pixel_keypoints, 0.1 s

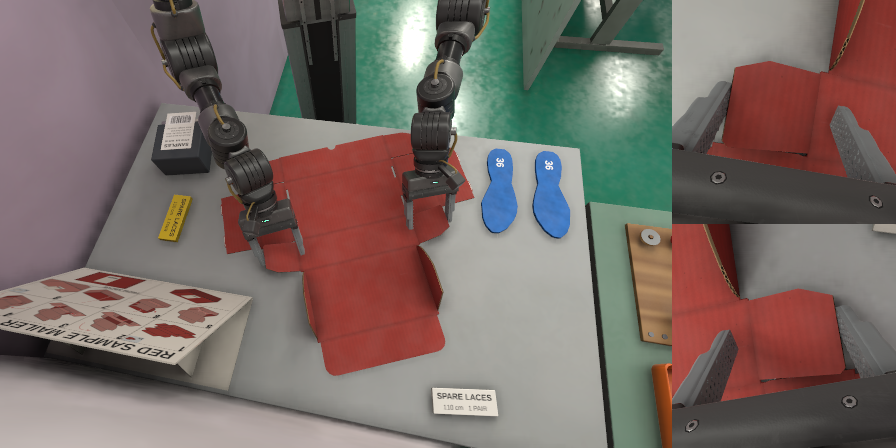R -123 68 815, 22 81 54, -96 27 0, 81. L 214 -10 829, 12 84 53, -98 18 -7, 81. Base. Camera 798, -6 -40 -92

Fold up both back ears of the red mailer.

R431467473469526475430545476 L590414470566493472607483473 B500500500
